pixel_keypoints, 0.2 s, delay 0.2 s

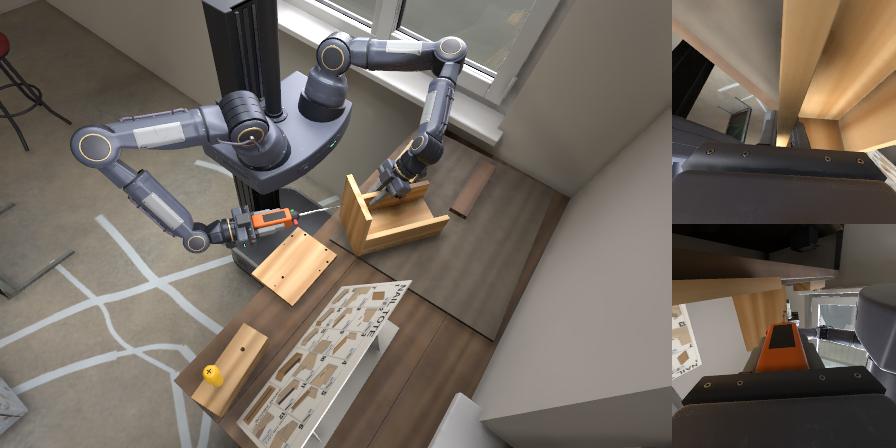R -165 -12 1041, 94 -22 25, -32 -82 48, 42. L 111 -76 1118, -61 57 55, 32 81 -48, 16. Base. Camera 970, 9 -53 -84

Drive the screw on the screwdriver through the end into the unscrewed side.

R399505500444502501440480497 L563424501536465504534458498 B500500500
